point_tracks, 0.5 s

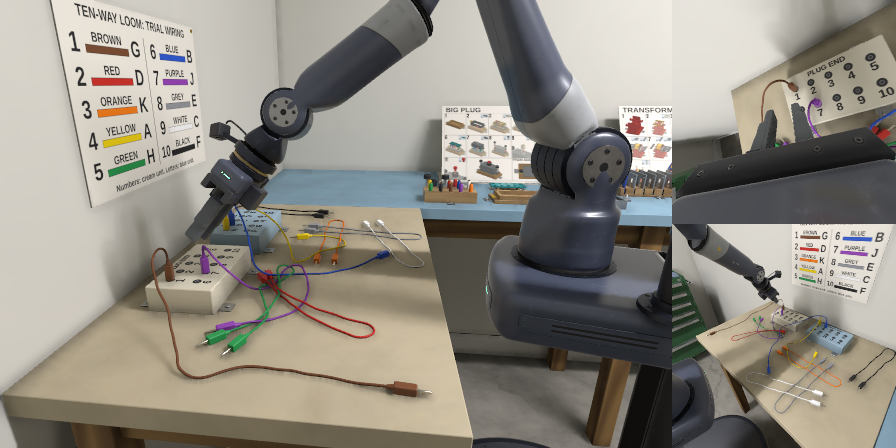R -210 11 649, -62 77 14, 15 -6 99, 24. Base. Camera 349, -1 -95 -32
0: (245.2, 169.3, 0.632)
1: (192.3, 231.4, 0.628)
2: (205.6, 229.2, 0.671)
base: (0.000, 0.000, 0.000)

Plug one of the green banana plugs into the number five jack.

0: (258.8, 160.7, 0.623)
1: (206.0, 225.5, 0.605)
2: (228.9, 235.2, 0.638)
